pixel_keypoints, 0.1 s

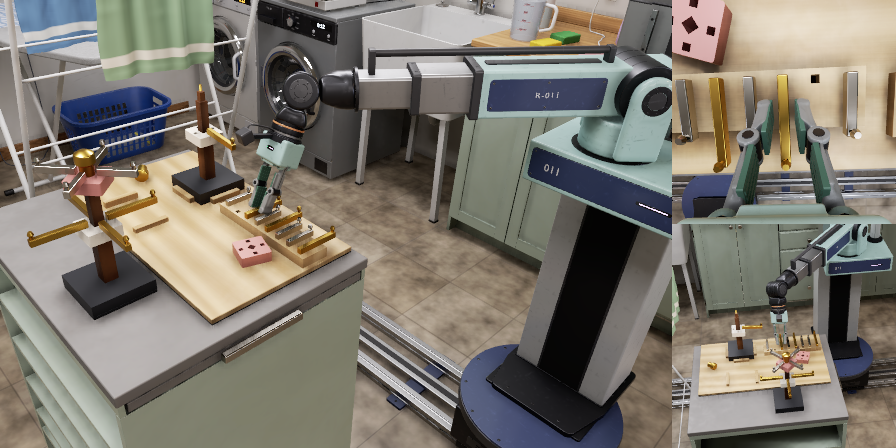R -145 -40 1149, -35 91 21, -69 -41 60, 20. Base. Camera 635, 4 -85 -53

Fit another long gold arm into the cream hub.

R446382500429471505422465495
